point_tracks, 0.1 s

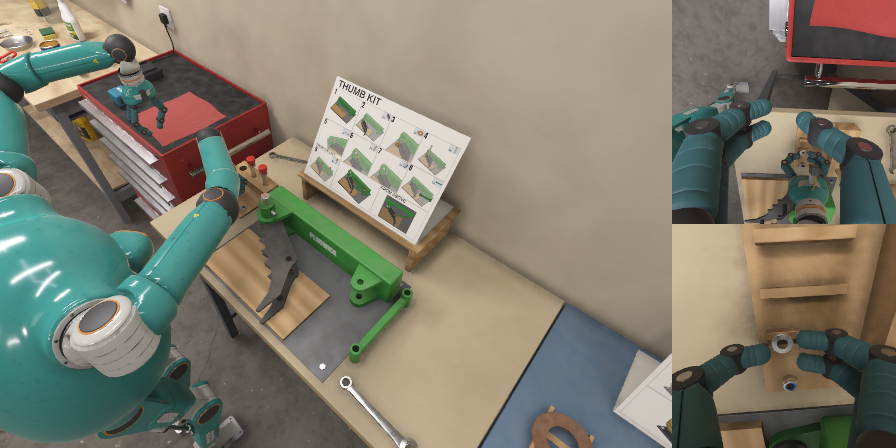R -342 -85 1231, 3 63 78, 68 -58 45, 21, tips 0 -20 129, 12 18 131, -12 18 131. L -557 -295 1148, 0 66 75, 69 -55 48, 23, tips 0 20 146, 12 -20 146, -12 -20 147. Base. Camera 900, 0 -66 -75
0: (220.3, 169.7, 1.138)
1: (225.0, 200.3, 1.222)
2: (235.1, 193.4, 1.241)
3: (0.000, -0.020, 0.129)
4: (0.012, 0.018, 0.131)
5: (-0.012, 0.018, 0.131)
10: (136.5, 89.4, 1.058)
11: (158.3, 123.0, 1.158)
12: (145.4, 128.9, 1.138)
13: (0.000, 0.020, 0.146)
14: (0.012, -0.020, 0.146)
15: (-0.012, -0.020, 0.147)
base: (0.000, 0.000, 0.000)

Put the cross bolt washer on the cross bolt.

0: (220.9, 171.6, 1.144)
1: (225.5, 201.9, 1.228)
2: (235.6, 194.9, 1.246)
3: (0.000, -0.019, 0.129)
4: (0.012, 0.019, 0.131)
5: (-0.012, 0.019, 0.131)
10: (136.4, 89.4, 1.057)
11: (158.3, 123.0, 1.158)
12: (145.4, 128.9, 1.137)
15: (-0.012, -0.019, 0.147)
